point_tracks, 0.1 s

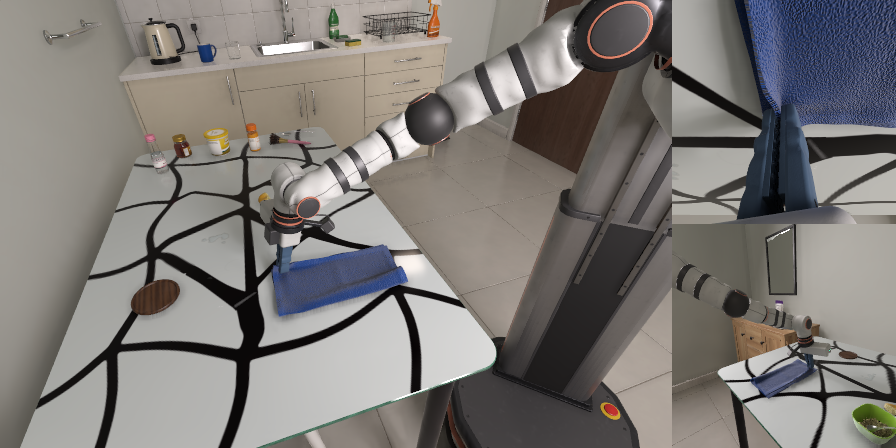R -119 93 763, -16 82 55, 51 55 -66, 3. Camera 553, -5 -81 -59
0: (286.5, 220.7, 0.697)
1: (280.0, 261.7, 0.770)
2: (284.0, 268.0, 0.755)

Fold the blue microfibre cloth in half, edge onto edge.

0: (286.1, 223.1, 0.699)
1: (279.7, 263.6, 0.773)
2: (283.2, 269.4, 0.760)
